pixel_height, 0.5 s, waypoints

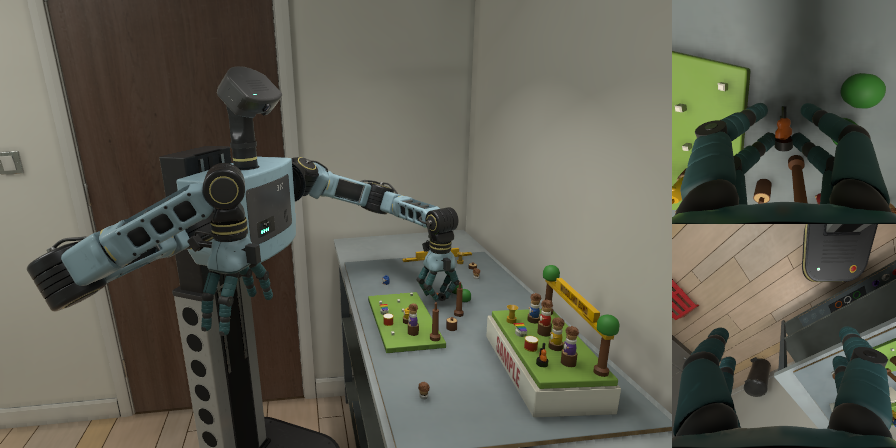R -189 382 736, 0 100 0, 42 0 91, 112, tips 19 -66 131, 19 66 131, -19 66 131, -19 -66 131. L 266 607 1209, -2 100 5, 96 0 29, 33, tips 19 25 131, 19 -25 131, -19 -16 130, -19 16 130. Base. Camera 652, -1 30 95, 100 5 0

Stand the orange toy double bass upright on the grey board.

R238306270500500500500t500500500i500500500m500500500r500500500 L432285055526407523501t500500500i500500500m500518492r500482492 B500500500
